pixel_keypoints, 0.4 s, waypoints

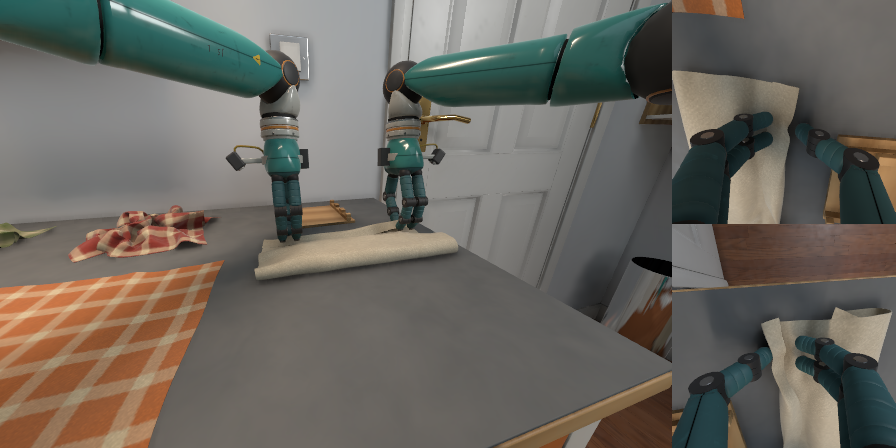R 124 -8 462, 3 98 22, 26 20 -94, 22, tips 0 -20 146, 12 19 146, -12 19 146. L -83 9 414, 4 97 22, -26 -20 94, 22, tips 0 20 146, 12 -19 146, -12 -19 146. Base. Head -12 20. Camera 353, 0 -94 -34

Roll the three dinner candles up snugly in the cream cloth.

R563389510t500499500i500501500m500500500 L446393511450495515453503505t500501500i500500500m500500500 E501500
